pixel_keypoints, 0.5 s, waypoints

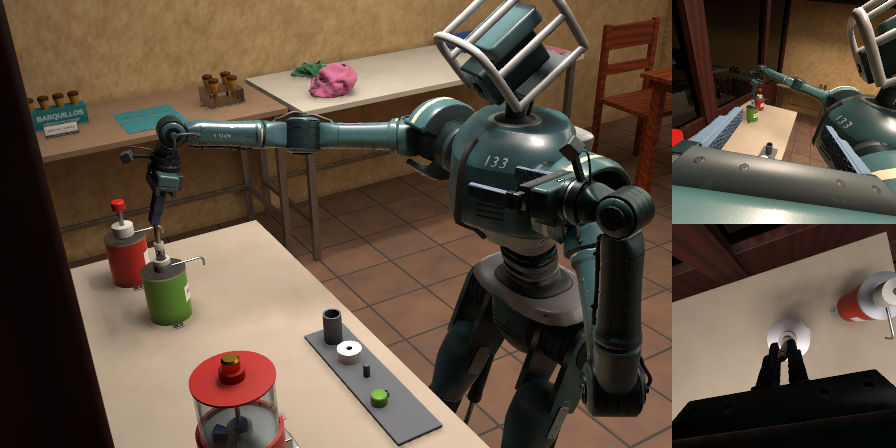R -417 -13 1629, -26 92 29, -42 -38 82, 11. L 260 -67 1122, -66 -24 71, 75 -26 61, 110. Base. Camera 1751, -5 -89 -44

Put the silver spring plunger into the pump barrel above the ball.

R331451515323525517322519513 L728460500685423500635450500 B500500500
